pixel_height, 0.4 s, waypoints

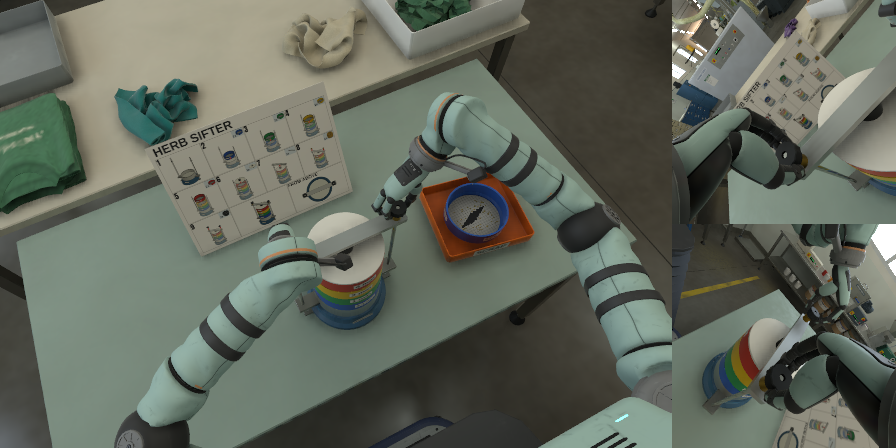R 90 749 423, 1 100 1, -89 1 -46, 26, tips 11 21 104, 18 60 105, 4 59 104. L -104 749 329, 0 100 -2, 38 -1 -92, 26, tips 13 -20 104, 17 -59 105, 3 -59 105. Base. Camera 1062, -3 89 46, 100 3 0

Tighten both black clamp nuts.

R397207314500602501485t504525491i499481494m500492498 L288256314501602499485t502474492i500517495m501508498 B500500500
